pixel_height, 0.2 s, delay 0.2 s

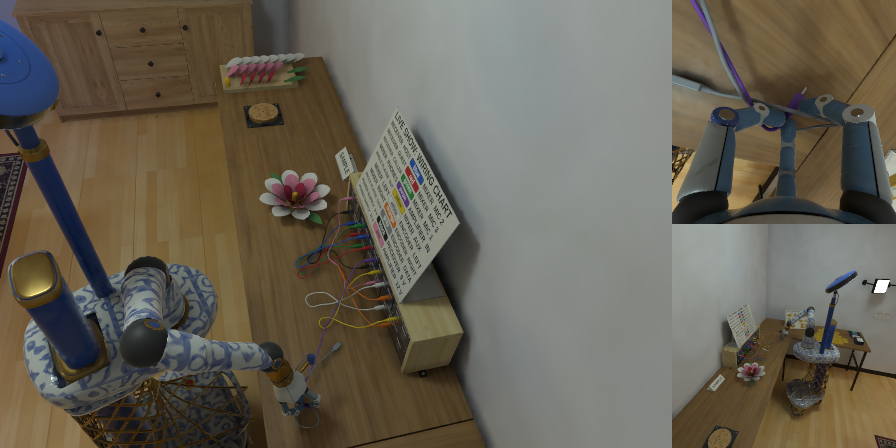R -19 1384 577, 34 94 -8, 28 -18 -94, 13, tips 0 -7 132, 24 14 141, -4 8 134. Base. Camera 1430, 4 74 67, 100 -5 0

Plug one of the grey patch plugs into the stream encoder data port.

R295402046505500519487t500507495i500500500m509489490 B500500500
